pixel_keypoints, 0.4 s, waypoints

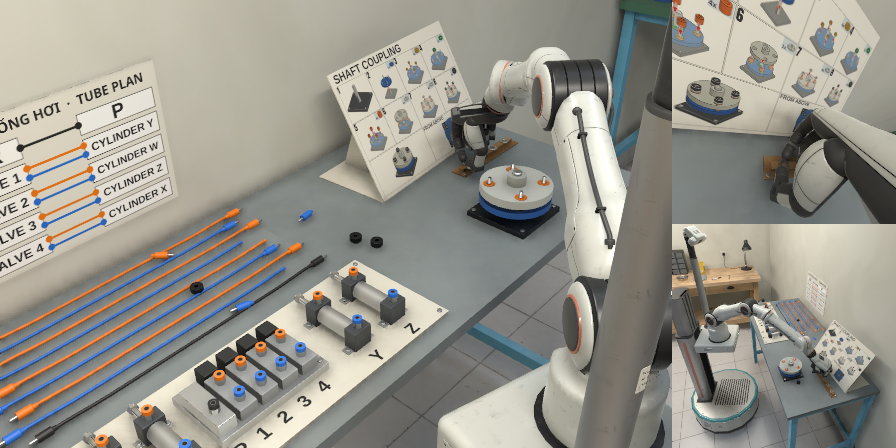R 308 -138 1736, 4 83 56, -27 -53 80, 6, tips 24 45 154, 25 83 156, 9 62 94, -14 58 84, -30 58 76. Base. Camera 880, -4 -83 -56

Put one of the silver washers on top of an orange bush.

R633329493631402494628397491t500503499i500498499m500501499r499501498l500500499 B500500500
